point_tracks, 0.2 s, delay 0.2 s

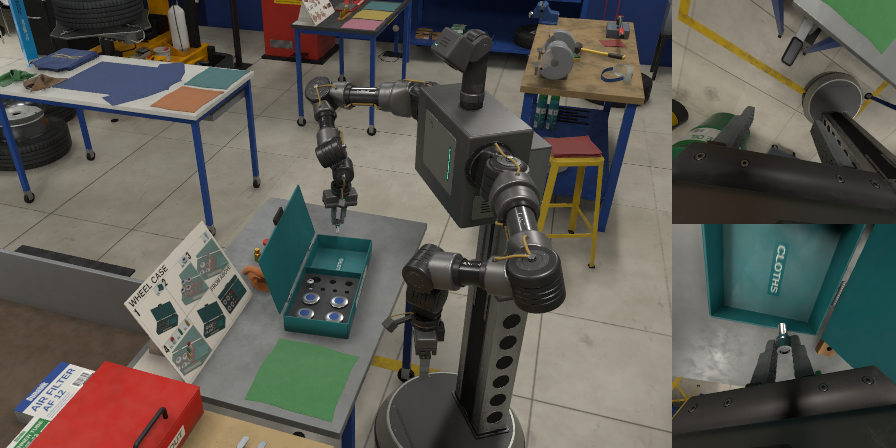R 6 -14 2207, -8 78 62, -96 10 -25, 20. L 204 326 1510, 2 84 54, 2 -54 84, 79. Base. Camera 2168, -2 -84 -54
0: (339.6, 191.1, 2.133)
1: (342.3, 218.5, 2.212)
2: (331.2, 219.7, 2.202)
10: (423.9, 322.2, 1.444)
11: (419.1, 345.5, 1.551)
12: (422.9, 375.8, 1.468)
base: (0.000, 0.000, 0.000)

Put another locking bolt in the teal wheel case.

0: (338.6, 203.6, 2.072)
1: (335.9, 230.6, 2.152)
2: (331.0, 232.2, 2.142)
10: (424.0, 322.3, 1.444)
11: (419.2, 345.6, 1.551)
12: (423.0, 375.9, 1.468)
